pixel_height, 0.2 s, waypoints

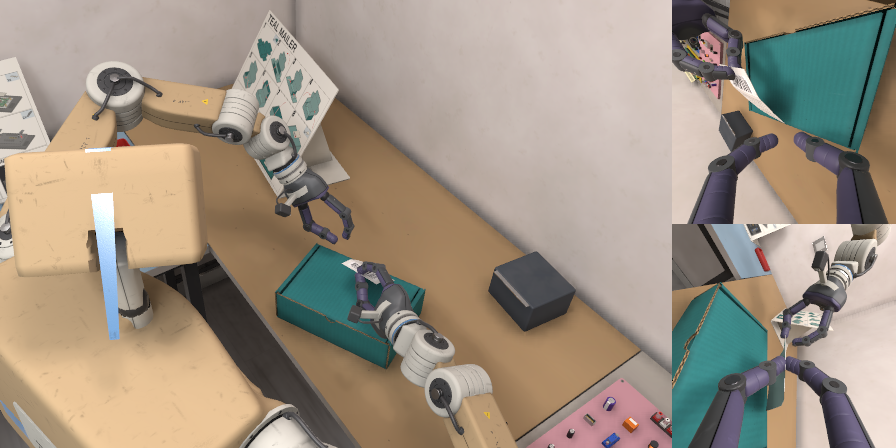R 70 862 786, -39 20 90, 31 -89 33, 0, tips 0 -4 145, 0 6 146. L 32 871 895, 59 76 -27, -70 64 31, 17, tips 0 19 144, 0 -14 143. Base. Camera 1019, 2 68 73, 100 -3 0

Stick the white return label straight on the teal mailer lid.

R344278153497492504501t500525484i500464473 L339235148500500500498t500502501i500498502 B500500500
